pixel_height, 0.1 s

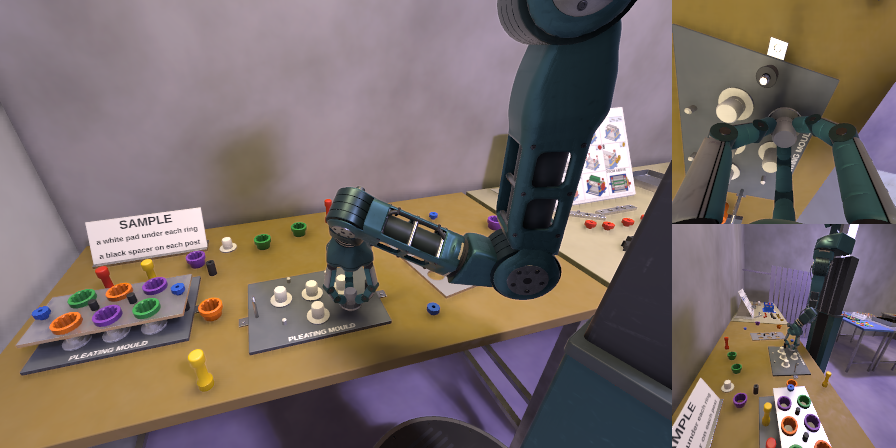R 14 458 510, 0 100 0, 3 0 -100, 21, tips 0 -19 152, 17 10 151, -16 9 152. Base. Camera 511, -2 49 87, 100 3 0

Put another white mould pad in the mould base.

R349294050500500500485t500516492i481489489m520488488 B500500500
